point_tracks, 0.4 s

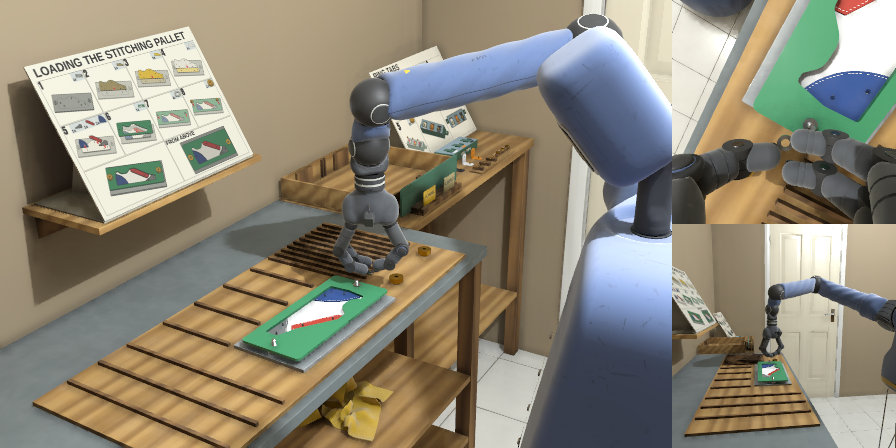R 71 92 1731, 3 92 39, -99 -2 12, 4, tips 0 -15 159, 15 15 161, -15 9 159. Base. Camera 826, -3 -92 -39
0: (369.3, 213.9, 1.684)
1: (376.1, 268.7, 1.729)
2: (364.1, 268.4, 1.732)
3: (0.000, -0.015, 0.159)
4: (0.015, 0.015, 0.161)
5: (-0.015, 0.009, 0.159)
base: (0.000, 0.000, 0.000)

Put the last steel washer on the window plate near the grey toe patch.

0: (337.0, 228.9, 1.617)
1: (344.1, 284.6, 1.665)
2: (334.1, 285.9, 1.662)
3: (0.000, -0.012, 0.157)
4: (0.015, 0.010, 0.158)
